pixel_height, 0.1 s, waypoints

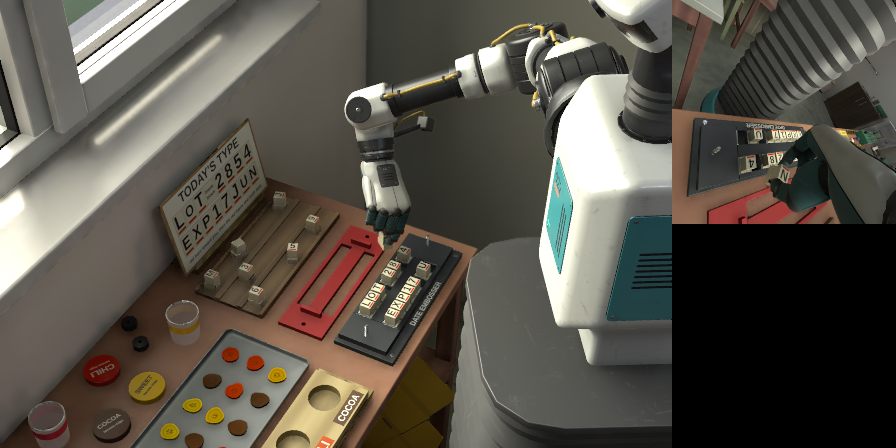R 77 1188 1297, -14 99 -7, 36 -1 -93, 7, tips 15 31 124, 15 60 125, 7 45 63, -10 43 56, -22 41 51. Base. Camera 1275, -1 67 74, 100 1 0

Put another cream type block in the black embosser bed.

R401235086500472499493t501514496i502485495m500499501r500499501l500500500 B500500500
